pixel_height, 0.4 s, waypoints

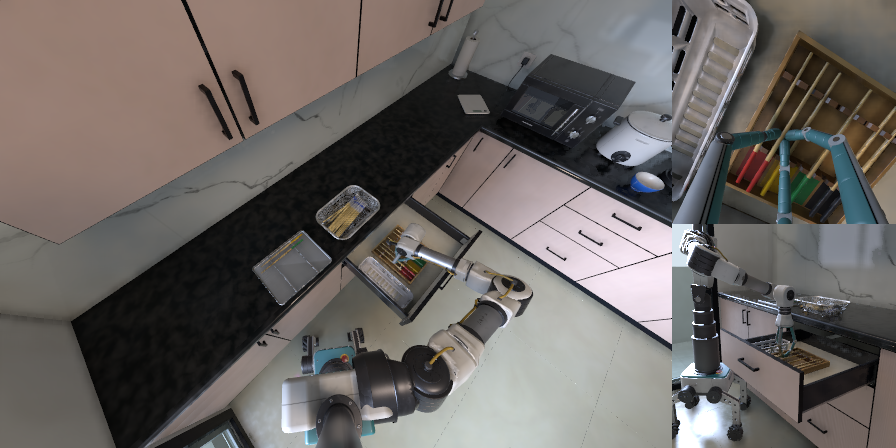R 323 1130 428, 1 100 -1, 71 0 70, 4, tips 0 -11 199, 5 5 198, -5 5 198. Base. Camera 1161, 0 87 50, 100 1 0

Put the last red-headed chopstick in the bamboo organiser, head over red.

R397259028500500500496t500503499i497498499m502498499 B500500500
